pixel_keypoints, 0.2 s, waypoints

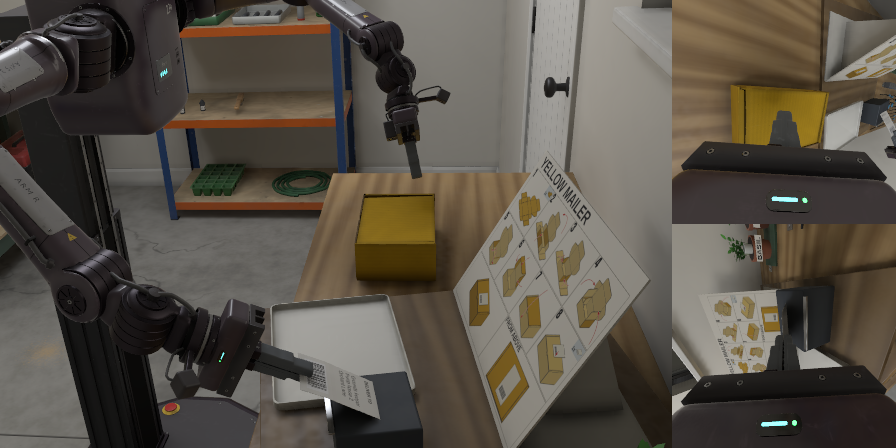R -43 187 944, 90 35 25, -42 83 37, 0. L 163 -105 1506, 19 97 -12, -12 -9 -99, 0. Base. Camera 728, -5 -90 -44

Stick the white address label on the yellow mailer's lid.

R377618523465656521461670519 L566337501577419501578422501 B500500500
